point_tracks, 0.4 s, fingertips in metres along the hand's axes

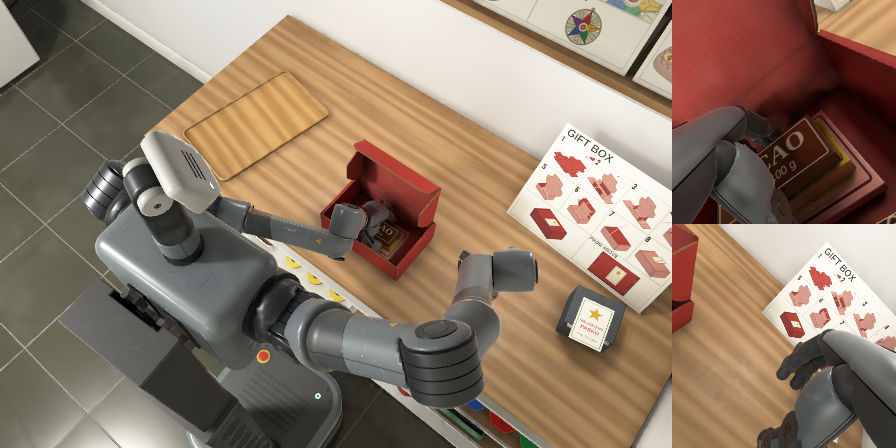R 348 124 1227, -7 60 80, 58 -63 52, 55, tips 17 11 124, 27 82 125, 6 83 124, -16 82 121. L 112 19 1582, 4 48 88, -63 69 -35, 96, tips 16 17 120, 29 -107 123, 6 -111 123, -18 -110 119. Base. Camera 2245, -3 -48 -88
0: (517.4, 249.9, 1.131)
1: (491.5, 293.9, 1.207)
2: (506.8, 269.9, 1.246)
3 thumb: (0.017, 0.011, 0.124)
4 index: (0.027, 0.082, 0.125)
5 middle: (0.006, 0.083, 0.124)
6 ring: (-0.016, 0.082, 0.121)
10: (377.2, 208.0, 1.477)
11: (362.9, 245.0, 1.562)
12: (388.7, 215.4, 1.603)
13 thumb: (0.016, 0.017, 0.120)
14 index: (0.029, -0.107, 0.123)
15 middle: (0.006, -0.111, 0.123)
16 ring: (-0.018, -0.110, 0.119)
base: (0.000, 0.000, 0.000)

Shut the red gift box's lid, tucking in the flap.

0: (517.4, 249.9, 1.131)
1: (491.6, 293.9, 1.207)
2: (506.8, 270.0, 1.246)
10: (378.1, 200.7, 1.445)
11: (363.1, 238.8, 1.530)
12: (389.4, 208.9, 1.571)
13 thumb: (0.017, 0.017, 0.119)
14 index: (0.029, -0.111, 0.121)
16 ring: (-0.019, -0.110, 0.120)
